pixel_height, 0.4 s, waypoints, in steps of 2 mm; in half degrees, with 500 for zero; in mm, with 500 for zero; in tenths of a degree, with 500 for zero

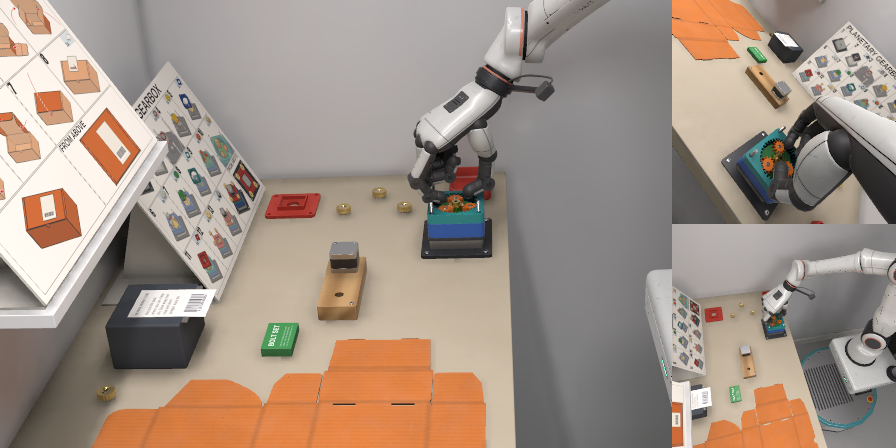R 125 804 1675, -1 100 0, -97 -1 -26, 14, tips 25 42 154, 25 92 156, 9 62 104, -14 57 93, -30 56 84. Base. Camera 1677, -4 44 90, 100 9 0

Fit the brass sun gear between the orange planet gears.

R453202434499497501498t500501500i500499500m500500502r500500502l501500501
